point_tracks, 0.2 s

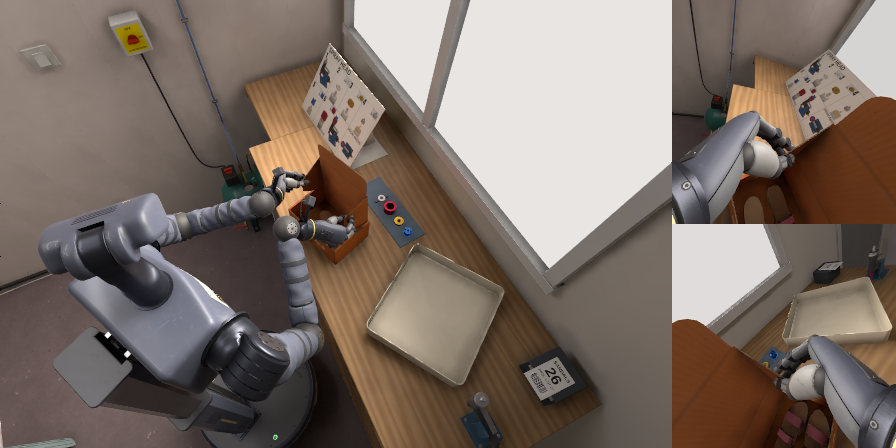R 36 -14 1186, 41 -38 83, 82 55 -15, 0, tips 16 40 125, 25 54 126, 6 54 125, -10 43 56, -22 42 51. L -103 -142 1264, 78 -3 62, 49 66 -57, 0, tips 16 -39 124, 24 -53 126, 5 -52 124, -10 -43 56, -22 -41 51. Base. Camera 1223, -2 -50 -86
0: (330.4, 234.0, 1.086)
1: (343.8, 216.6, 1.188)
2: (349.2, 220.2, 1.184)
3: (0.016, 0.040, 0.125)
4: (0.025, 0.054, 0.126)
5: (0.006, 0.054, 0.125)
6: (-0.010, 0.043, 0.056)
7: (-0.022, 0.042, 0.051)
10: (271.6, 178.3, 1.189)
11: (305.1, 181.6, 1.258)
12: (302.4, 178.0, 1.269)
13: (0.016, -0.039, 0.124)
14: (0.024, -0.053, 0.126)
15: (0.005, -0.052, 0.124)
16: (-0.010, -0.043, 0.056)
17: (-0.022, -0.041, 0.051)
base: (0.000, 0.000, 0.000)

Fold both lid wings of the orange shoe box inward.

0: (329.8, 235.5, 1.090)
1: (342.8, 217.5, 1.191)
2: (348.2, 220.9, 1.188)
3: (0.018, 0.060, 0.117)
4: (0.021, 0.043, 0.122)
5: (0.006, 0.044, 0.121)
6: (-0.010, 0.043, 0.055)
10: (271.6, 180.2, 1.191)
11: (305.3, 183.6, 1.259)
12: (302.8, 179.9, 1.270)
13: (0.018, -0.059, 0.116)
14: (0.020, -0.039, 0.121)
15: (0.005, -0.044, 0.120)
16: (-0.011, -0.043, 0.055)
17: (-0.021, -0.041, 0.051)
